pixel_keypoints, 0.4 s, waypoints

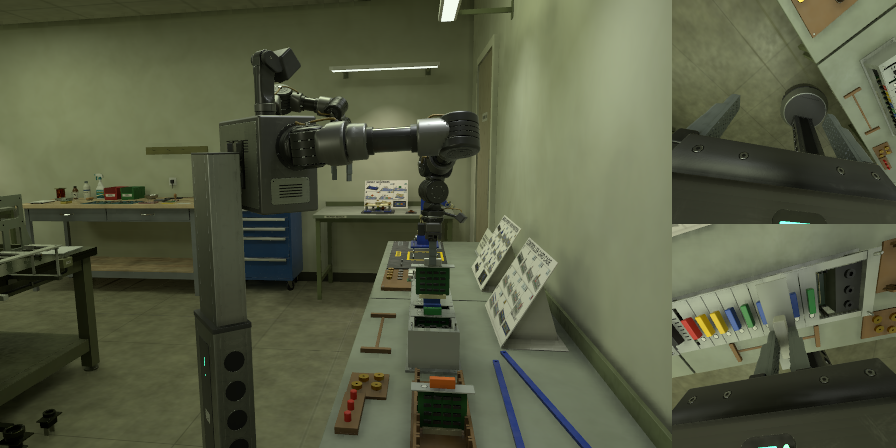R 290 109 1553, 2 99 14, -16 14 -98, 13. L 23 -191 2134, 2 99 15, 49 12 -86, 110. Base. Camera 605, -2 -99 -15

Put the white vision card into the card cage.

R594504509595561505594562513 L504386500 B500500500
